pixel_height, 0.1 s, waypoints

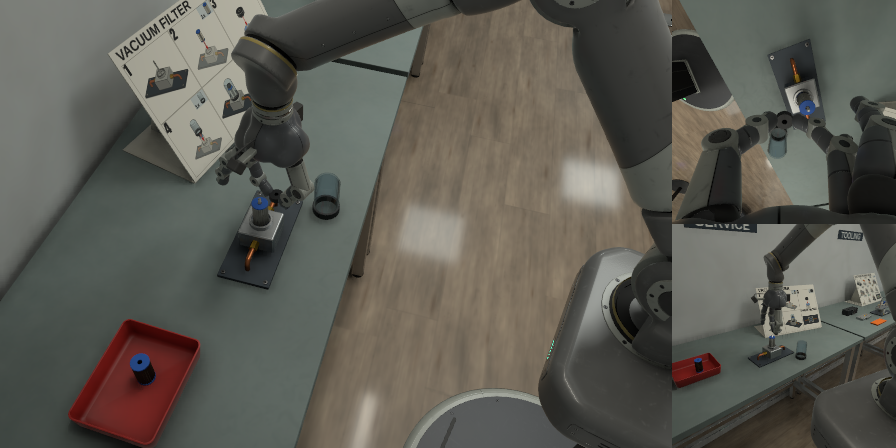R -63 765 678, 0 100 0, -81 0 59, 18, tips 0 -21 176, 30 95 176, 0 21 178, -30 95 176. Camera 936, 4 78 62, 100 -5 0

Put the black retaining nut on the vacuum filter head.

R260181170500478500486t500509497i500500500m500485495r500500500
